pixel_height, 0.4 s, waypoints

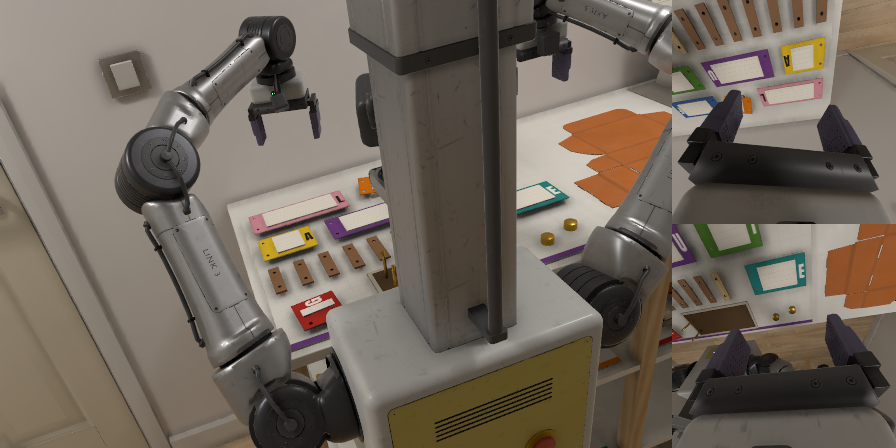R 303 411 1051, 0 100 0, 95 0 30, 94. L -158 419 1002, 0 100 0, -100 0 7, 94. Base. Camera 684, -9 53 84, 99 16 0

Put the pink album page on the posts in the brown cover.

R534079273 L275163186500561500500
